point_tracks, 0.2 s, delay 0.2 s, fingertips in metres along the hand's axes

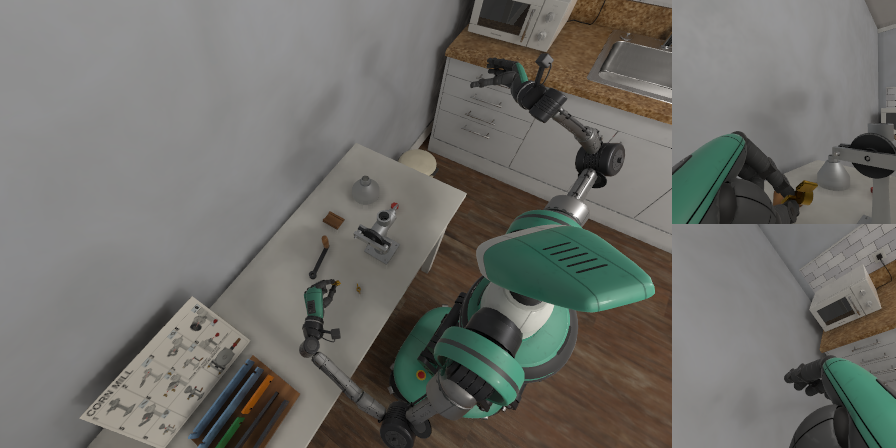R 419 -429 945, -76 -30 57, 58 -72 39, 96, tips 15 -12 123, 21 106 124, 4 106 125, -13 107 122, -28 104 102. L -12 203 1119, 52 -34 78, 43 90 10, 0, tips 15 -39 124, 17 -53 125, 6 -45 63, -10 -43 56, -22 -42 51. Base. Camera 1257, -9 -51 -86
0: (528.6, 74.0, 0.876)
1: (473.9, 83.6, 0.922)
2: (490.4, 61.5, 0.968)
3 thumb: (0.015, -0.012, 0.123)
4 index: (0.021, 0.106, 0.124)
5 middle: (0.004, 0.106, 0.125)
6 ring: (-0.013, 0.107, 0.122)
7 little: (-0.028, 0.104, 0.102)
10: (310.9, 301.9, 1.026)
11: (332.8, 285.9, 1.120)
12: (330.3, 280.7, 1.118)
13 thumb: (0.015, -0.039, 0.124)
14 index: (0.017, -0.053, 0.125)
15 middle: (0.006, -0.045, 0.063)
16 ring: (-0.010, -0.043, 0.056)
17 little: (-0.022, -0.042, 0.051)
base: (0.000, 0.000, 0.000)

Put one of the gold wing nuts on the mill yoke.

10: (320.4, 294.8, 1.045)
11: (342.5, 276.2, 1.131)
12: (338.7, 271.8, 1.132)
13 thumb: (0.018, -0.048, 0.120)
14 index: (0.018, -0.044, 0.122)
15 middle: (0.006, -0.045, 0.062)
